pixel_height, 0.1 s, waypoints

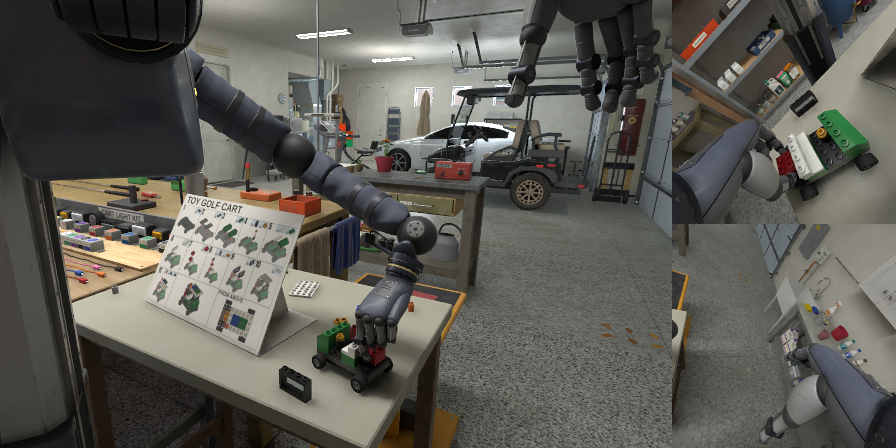R 217 -27 400, 0 100 0, 92 0 40, 96, tips 15 -12 123, 21 106 124, 4 106 125, -13 107 122, -28 104 102. L 72 395 627, 1 100 0, 67 -1 74, 15, tips 14 -26 124, 15 -67 125, 7 -45 62, -10 -43 56, -22 -41 51. Base. Camera 458, 0 25 97, 100 -1 0

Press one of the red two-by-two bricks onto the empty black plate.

R559095485 L373347066499500501486t503476492i503523492m500500500r500501500l501500501 B500500500
